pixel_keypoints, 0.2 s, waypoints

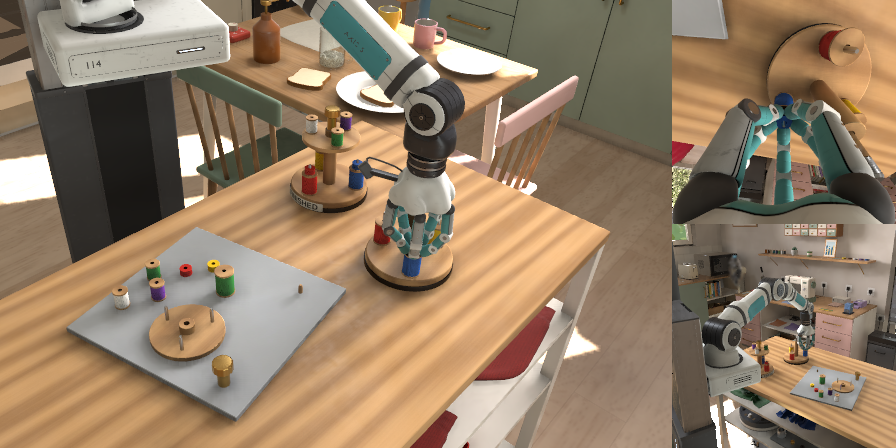R 131 36 1103, -4 81 59, 98 -7 17, 16, tips 0 -15 146, 14 -4 146, 9 13 146, -10 13 146, -14 -5 146. Base. Camera 754, 5 -81 -59

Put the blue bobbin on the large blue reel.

R586442501571533502583531500t500502499i496501498m497496498r502497498l504501498 B500499500
